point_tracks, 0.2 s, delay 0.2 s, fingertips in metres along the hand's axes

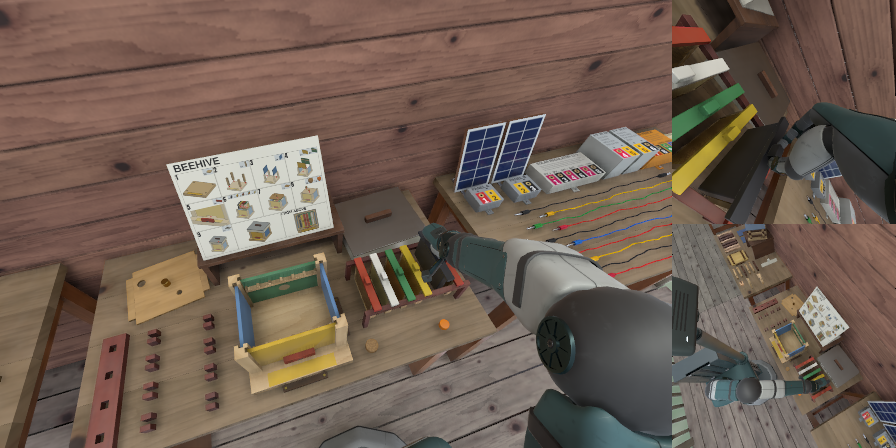R 278 71 805, 35 47 81, -29 -77 57, 8, tips 15 30 124, 15 62 125, 6 44 66. Base. Head 70 53. Camera 873, 0 -61 -80
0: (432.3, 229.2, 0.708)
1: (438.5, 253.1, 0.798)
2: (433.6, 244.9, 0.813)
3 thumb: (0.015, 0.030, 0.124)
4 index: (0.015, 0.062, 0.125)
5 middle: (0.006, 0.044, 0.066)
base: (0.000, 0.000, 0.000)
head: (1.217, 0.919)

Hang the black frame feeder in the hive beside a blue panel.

0: (431.0, 205.6, 0.631)
1: (436.9, 233.3, 0.724)
2: (432.7, 227.1, 0.735)
3 thumb: (0.016, 0.044, 0.120)
4 index: (0.017, 0.048, 0.121)
5 middle: (0.006, 0.044, 0.063)
